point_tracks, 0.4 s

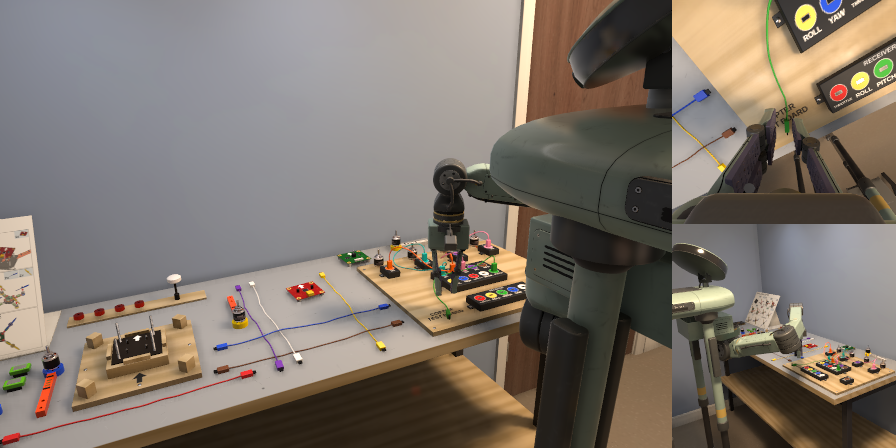R 246 135 1025, 4 95 31, 99 1 -17, 21. Base. Camera 539, -5 -95 -31
0: (446.9, 232.8, 0.988)
1: (435.9, 283.1, 1.029)
2: (454.5, 283.8, 1.022)
base: (0.000, 0.000, 0.000)

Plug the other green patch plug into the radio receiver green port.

0: (448.1, 237.7, 0.992)
1: (437.1, 287.9, 1.031)
2: (455.5, 288.0, 1.027)
